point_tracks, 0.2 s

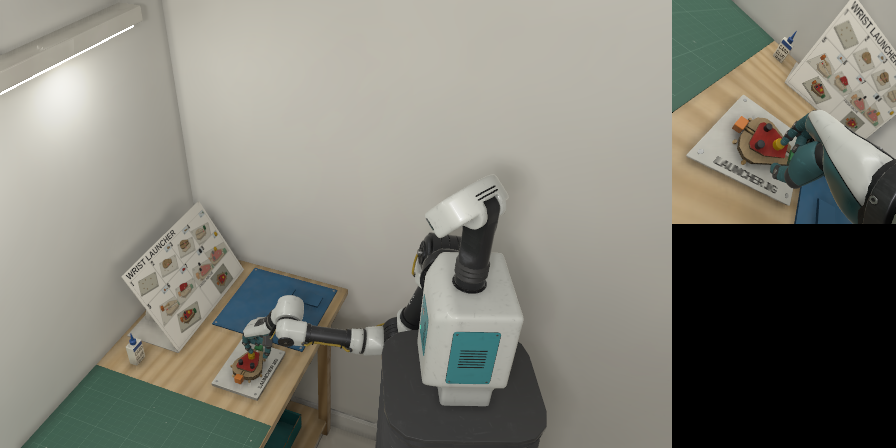R -230 378 1826, -1 80 60, -93 -23 29, 18, tips 15 23 124, 15 70 126, 6 43 74, -10 40 66, -22 39 60. Base. Camera 1450, 1 -80 -59
0: (254.1, 322.5, 1.754)
1: (262.8, 353.1, 1.820)
2: (251.2, 349.3, 1.831)
3: (0.015, 0.023, 0.124)
4: (0.015, 0.070, 0.126)
5: (0.006, 0.043, 0.074)
6: (-0.010, 0.040, 0.066)
7: (-0.022, 0.039, 0.060)
base: (0.000, 0.000, 0.000)

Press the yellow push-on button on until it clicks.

0: (254.1, 322.6, 1.754)
1: (262.8, 353.1, 1.820)
2: (251.2, 349.3, 1.832)
4: (0.015, 0.071, 0.125)
7: (-0.021, 0.039, 0.059)
